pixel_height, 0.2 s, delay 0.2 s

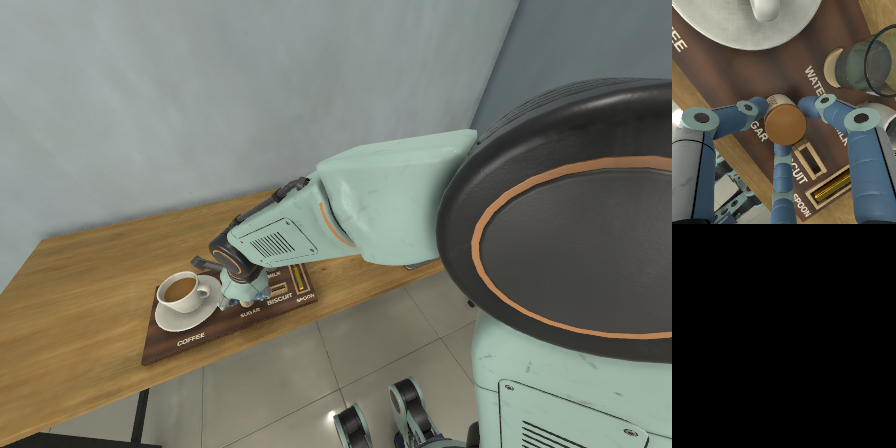R -220 489 283, -32 92 21, 60 3 80, 31, tips 0 -24 146, 21 11 146, -20 11 147. Base. Head -22 43. Camera 550, 0 68 73, 100 0 0

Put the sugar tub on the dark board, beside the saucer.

R244292057500500500485t500505498i496496498m504497498 B500500500
